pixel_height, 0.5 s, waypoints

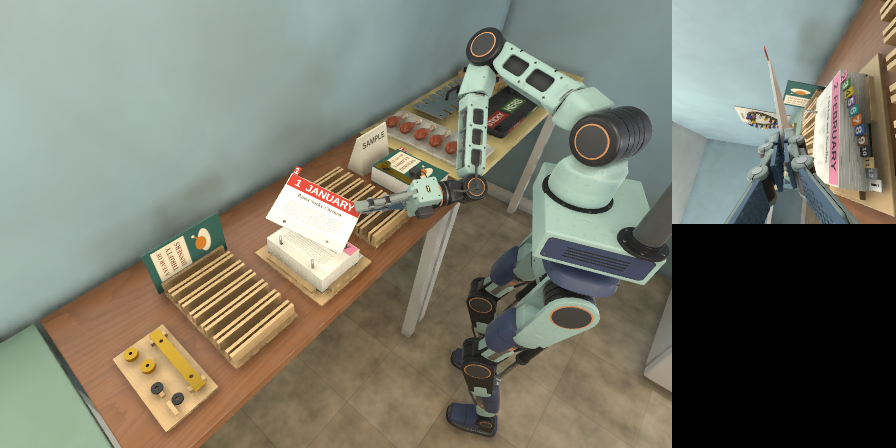R 76 608 693, -97 2 -25, -9 90 43, 3. Base. Camera 744, 2 69 72, 100 -2 0

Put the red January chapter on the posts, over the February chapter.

R357226116465525499497 B500500500
